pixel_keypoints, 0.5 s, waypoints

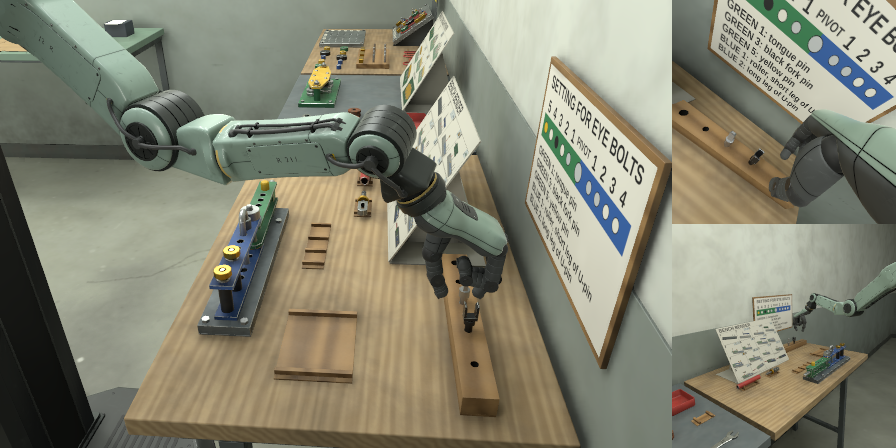R 180 91 791, 0 86 51, 100 2 -4, 19, tips 19 29 149, 20 83 150, 8 53 89, -13 48 80. Base. Camera 626, -1 -86 -50

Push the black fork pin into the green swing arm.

R647496544624598541651600539t500501500i500500500m500500500r500500500 B500500500
